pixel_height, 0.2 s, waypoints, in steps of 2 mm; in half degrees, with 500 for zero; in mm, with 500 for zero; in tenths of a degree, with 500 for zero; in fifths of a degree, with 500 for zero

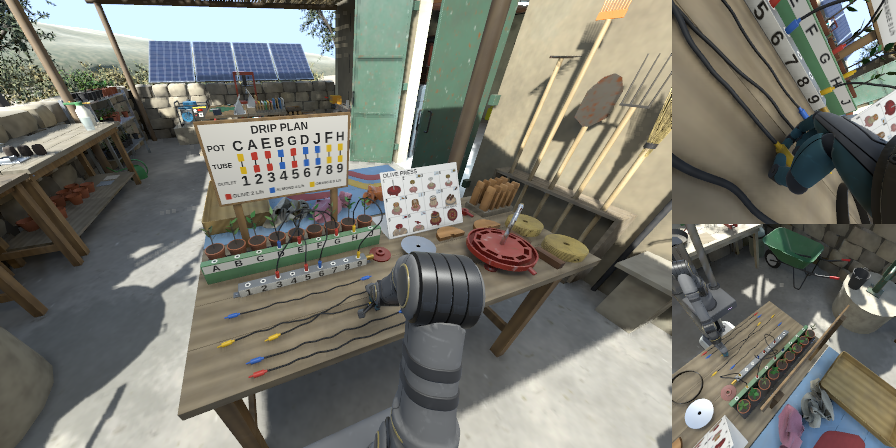R 128 671 505, 19 98 4, -25 0 97, 1, tips 15 29 89, 15 49 91, 5 37 58. Base. Head -20 34. Camera 1513, 0 57 82, 100 0 0

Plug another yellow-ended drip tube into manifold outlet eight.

R371291446498529522499t501505499i501494498m500500497 B500499500
